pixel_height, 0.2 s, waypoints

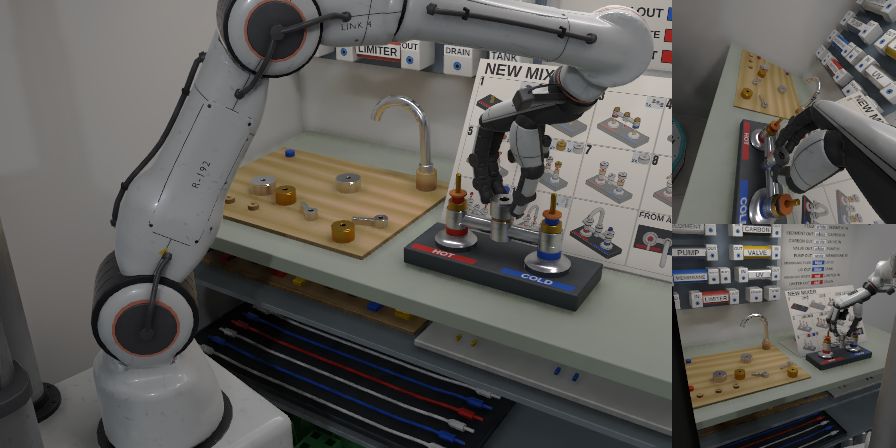R 231 461 1030, -4 100 5, -44 -7 90, 32, tips 20 39 176, 34 93 177, 9 92 178, -14 57 93, -30 56 84. Base. Camera 587, -2 43 90, 100 4 0

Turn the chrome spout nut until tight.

R503196127500542499483t504527493i498490498m500489496r500500497l501501496
